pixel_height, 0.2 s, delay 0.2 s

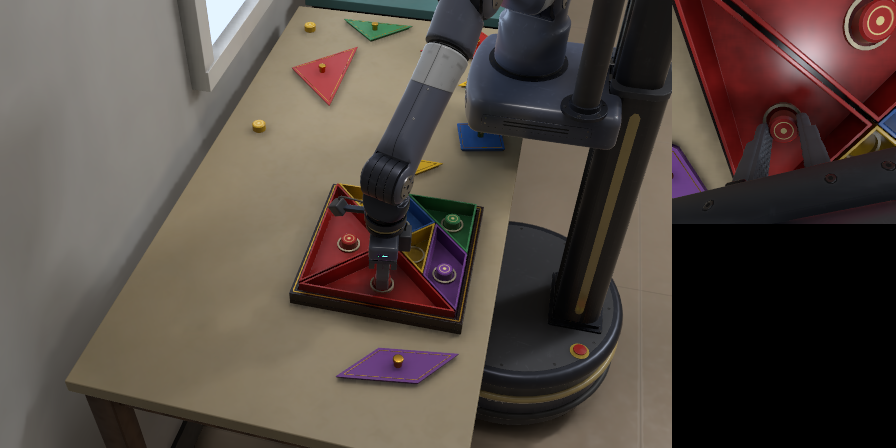R 64 1036 968, -1 100 0, 9 0 100, 29. Base. Camera 1075, -1 68 73, 100 2 0

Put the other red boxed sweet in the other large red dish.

R382276034500500500498
